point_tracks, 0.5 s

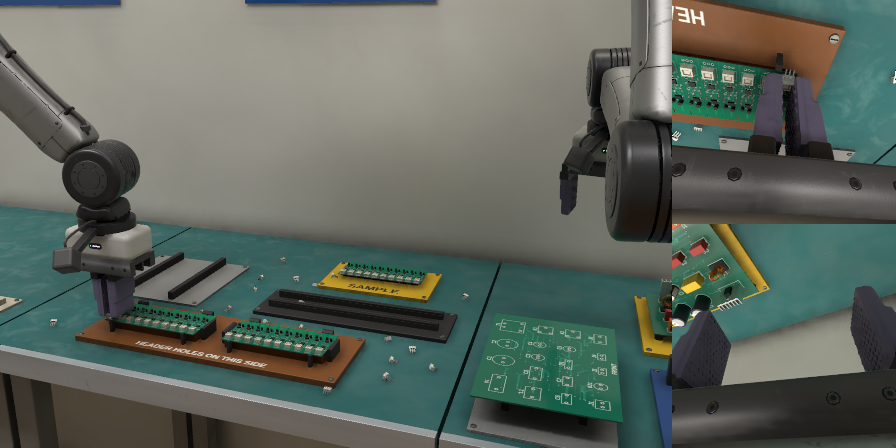R 364 -22 899, 7 92 38, -83 -16 53, 94. L -286 103 877, 0 96 29, -94 -10 32, 7. Base. Camera 1186, 0 -96 -28
0: (615.9, 118.5, 0.853)
1: (654.5, 213.2, 0.869)
2: (564.8, 200.8, 0.930)
10: (105.7, 213.1, 0.843)
11: (106.1, 300.5, 0.882)
12: (123.7, 303.3, 0.873)
base: (0.000, 0.000, 0.000)

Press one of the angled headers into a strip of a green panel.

0: (616.2, 118.3, 0.853)
1: (654.5, 213.0, 0.869)
2: (564.8, 200.6, 0.929)
10: (105.8, 213.9, 0.843)
11: (104.5, 300.9, 0.883)
12: (125.4, 304.3, 0.872)
